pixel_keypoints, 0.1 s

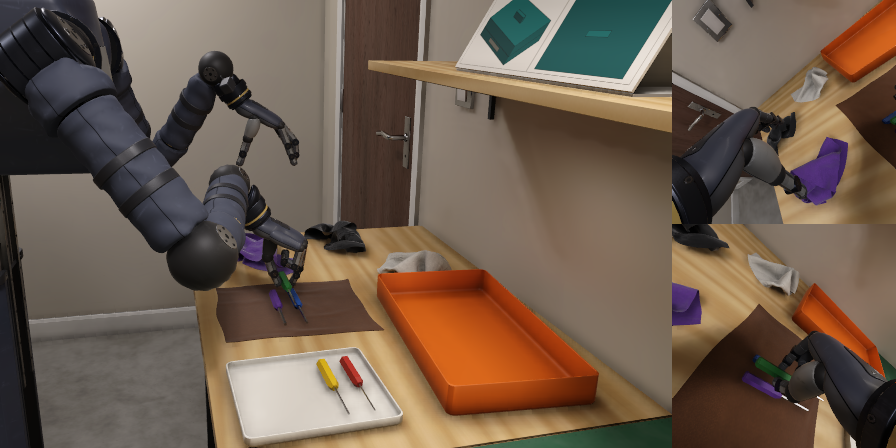R -97 108 1271, -2 96 28, 97 -5 23, 5, tips 16 32 124, 16 60 125, 7 45 63, -10 42 56, -22 42 50. L -151 -140 1445, -2 96 28, -98 4 -20, 96, tips 15 12 123, 21 -106 124, 4 -106 125, -13 -107 122, -28 -104 102. Base. Camera 520, 2 -96 -28

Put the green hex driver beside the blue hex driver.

R449501502445590503454589502t501512496i502489497m500500501r500500501l500500500 L430322500 B500500500
